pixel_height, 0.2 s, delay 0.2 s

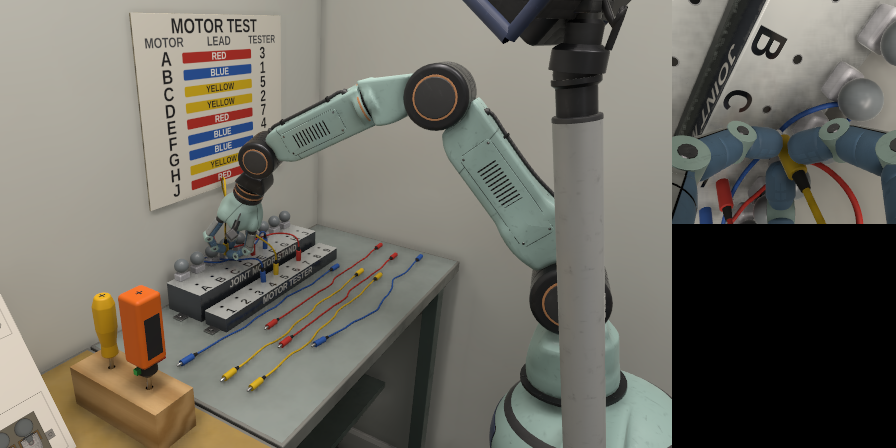R -218 480 1034, -35 91 24, -77 -42 47, 7, tips 0 -10 142, 11 5 134, -12 4 134. Base. Camera 587, 1 37 93, 100 -3 0

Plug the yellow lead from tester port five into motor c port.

R226257089501500502493t500504498i487495491m513495491 B500500500
